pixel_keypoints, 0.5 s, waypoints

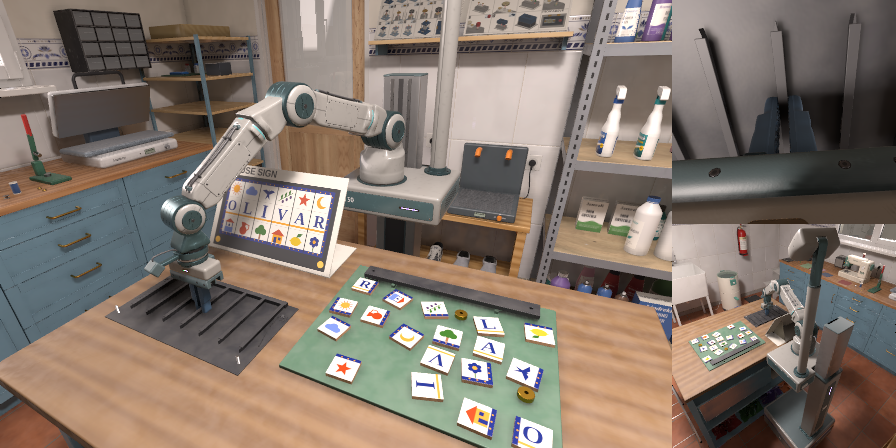R -302 186 831, 3 91 41, -89 -16 42, 8. Base. Camera 531, -3 -90 -43

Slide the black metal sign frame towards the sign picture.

R376535554388601555381598550 B500500500
